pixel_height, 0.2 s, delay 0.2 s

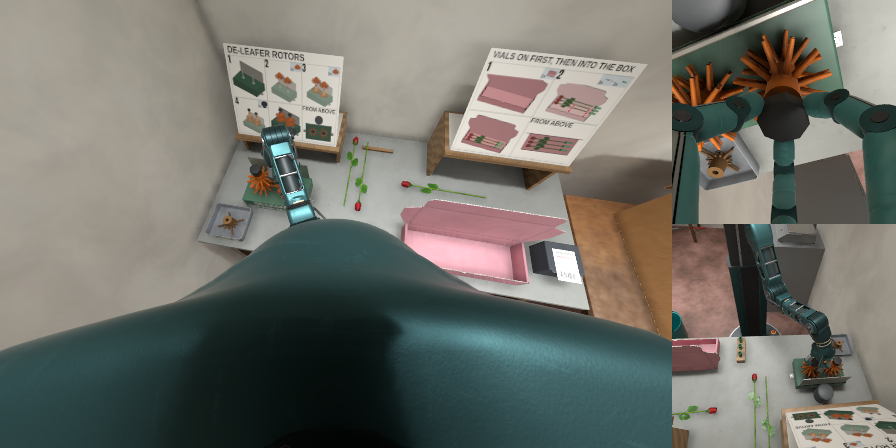R -187 679 475, 0 100 0, 50 0 -86, 36, tips 0 -27 152, 22 13 152, -23 13 152. Base. Camera 863, 0 93 38, 100 0 0

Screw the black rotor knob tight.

R283172184499472500506t500497500i503502500m497502500 B500500500
